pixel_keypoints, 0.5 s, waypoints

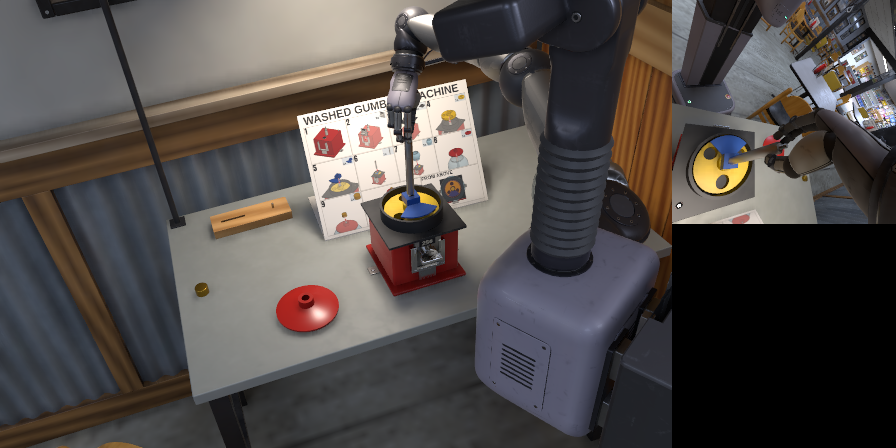R 140 -177 1221, 10 78 62, -37 61 -70, 21, tips 13 23 104, 20 56 106, 5 56 105, -9 34 56. Base. Camera 1715, -11 -78 -61

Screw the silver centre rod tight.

R568278500573357498569369502t500504501i500494500m500495500r500500499 B500500500
